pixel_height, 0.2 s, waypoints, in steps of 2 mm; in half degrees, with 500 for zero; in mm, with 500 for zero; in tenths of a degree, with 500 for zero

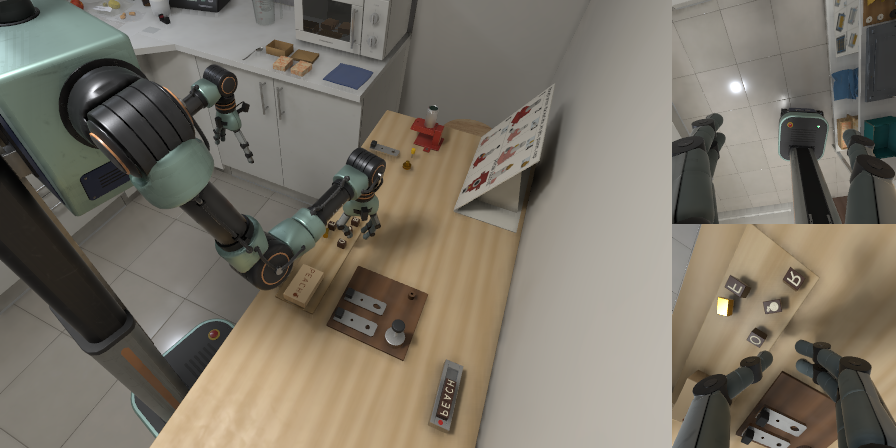R 81 816 670, -1 100 0, 98 1 18, 24, tips 0 -21 145, 12 20 147, -12 21 146. L -303 800 996, 0 100 0, 76 0 -65, 126, tips 0 75 145, 12 -74 147, -12 -74 147. Base. Camera 1789, 2 76 65, 100 -3 0

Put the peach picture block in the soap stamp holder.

R350224483500522499501t500501500i500500500m500500500 L234148494500500500500 B500500500
